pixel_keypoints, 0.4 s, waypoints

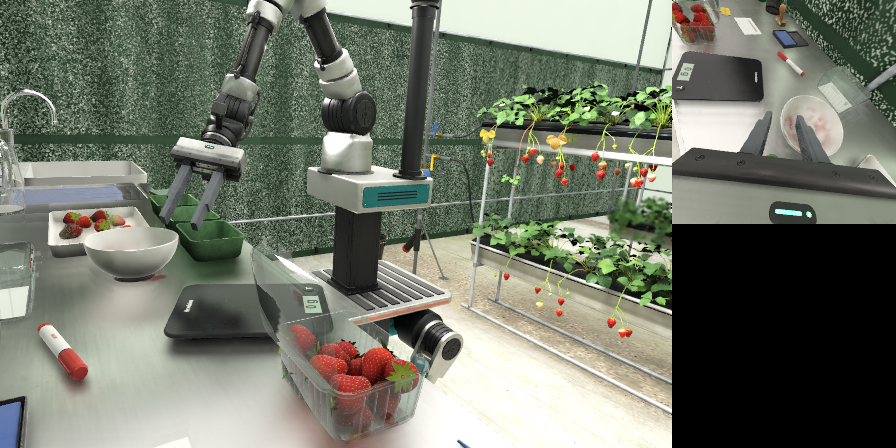R -271 -10 796, -20 81 -56, -98 -21 5, 44. Camera 299, 5 -97 -24

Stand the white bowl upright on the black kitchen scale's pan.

R362451474352537471319525471
